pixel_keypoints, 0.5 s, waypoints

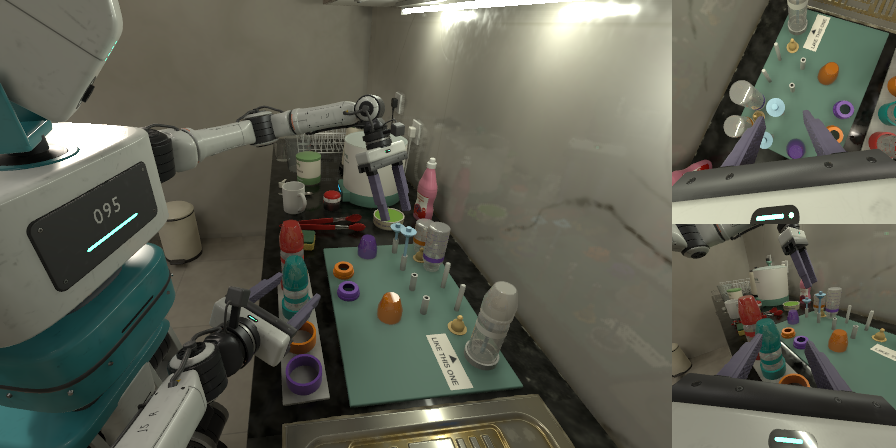R -80 131 660, 37 -23 90, 87 44 -24, 77. L 152 -33 859, 27 94 21, -77 34 -53, 68. Base. Camera 589, 3 -86 -51

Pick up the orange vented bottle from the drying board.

R431629407452554409490602417 L572417603583485581596465599 B500500500
